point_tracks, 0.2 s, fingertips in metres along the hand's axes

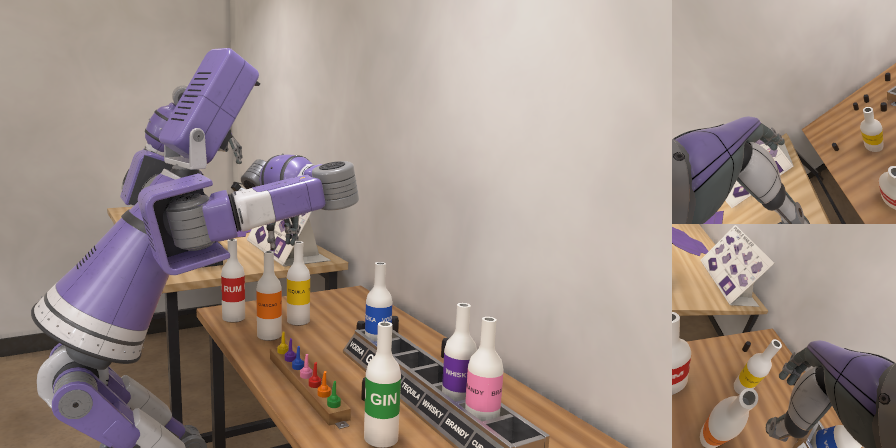R -149 51 1701, -1 98 22, 59 -17 79, 56, tips 15 11 124, 23 82 126, 7 82 125, -10 40 66. L -364 -199 1953, -1 98 22, -90 8 -42, 96, tips 15 12 123, 23 -106 124, 6 -106 125, -10 -40 66. Base. Camera 703, 2 -98 -22
0: (280.3, 198.6, 1.675)
1: (271.7, 244.4, 1.671)
2: (289.8, 238.9, 1.731)
3 thumb: (0.015, 0.011, 0.124)
4 index: (0.023, 0.082, 0.126)
5 middle: (0.007, 0.082, 0.125)
6 ring: (-0.010, 0.040, 0.066)
10: (218.7, 121.3, 1.927)
11: (201.5, 160.5, 1.929)
12: (237.5, 159.1, 1.978)
13 thumb: (0.015, 0.012, 0.123)
14 index: (0.023, -0.106, 0.124)
15 middle: (0.006, -0.106, 0.125)
16 ring: (-0.010, -0.040, 0.066)
base: (0.000, 0.000, 0.000)

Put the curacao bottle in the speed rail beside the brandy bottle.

0: (270.4, 198.2, 1.683)
1: (261.9, 243.8, 1.679)
2: (279.8, 238.3, 1.740)
10: (218.7, 121.3, 1.927)
11: (201.5, 160.5, 1.929)
12: (237.6, 159.1, 1.978)
